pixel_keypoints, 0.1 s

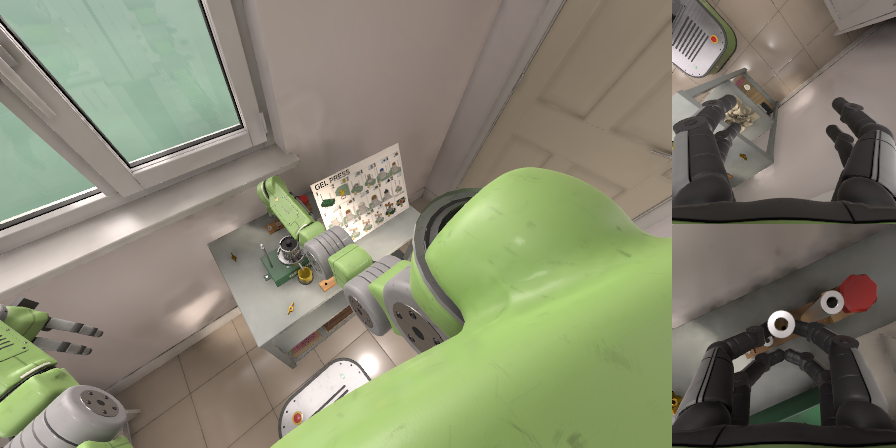R -218 -52 977, -10 19 98, 97 -19 14, 14, tips 18 -16 146, 18 14 146, -18 7 143, -18 -6 143. L -617 261 543, 0 59 81, -99 -8 6, 107, tips 18 62 147, 18 -61 147, -18 -62 147, -18 62 146. Base. Camera 851, 0 -59 -81

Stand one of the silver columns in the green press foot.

R440457452443472459448470457t500508497i500488496m500496498r500504498 L172650499203665500257675499t500501500i500500500m500500500r500500500 B500500500
